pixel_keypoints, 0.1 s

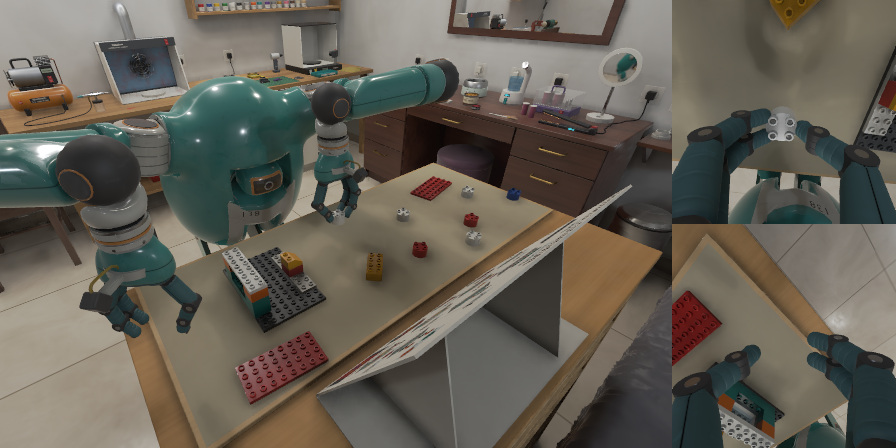R -249 139 485, -3 83 56, -100 -4 2, 46, tips 0 -32 145, 12 31 146, -12 31 146. L 1 -24 752, 4 82 58, -76 40 -52, 22, tips 0 19 144, 12 -21 146, -12 -19 146. Base. Camera 1334, -2 -83 -56

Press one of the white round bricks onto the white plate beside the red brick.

R300545501349646500300643500t500500500i500500500m500500500 L469419457468500467478493457t500474488i500521492m500520492 B500500500
